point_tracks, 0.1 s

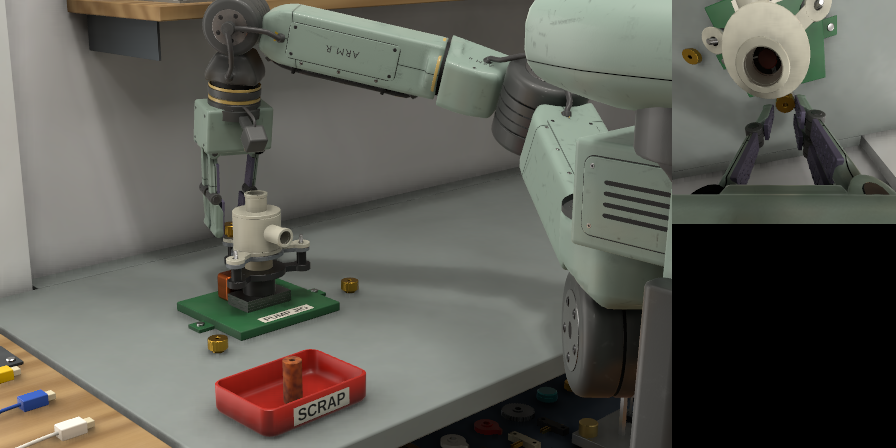R -134 -10 1288, -8 92 39, -90 10 -42, 25. Camera 444, -1 -96 -27
0: (232.2, 123.8, 1.242)
1: (245.2, 213.5, 1.298)
2: (210.9, 216.9, 1.279)

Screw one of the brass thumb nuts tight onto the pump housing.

0: (227.1, 122.3, 1.243)
1: (239.5, 210.9, 1.302)
2: (205.9, 214.2, 1.284)
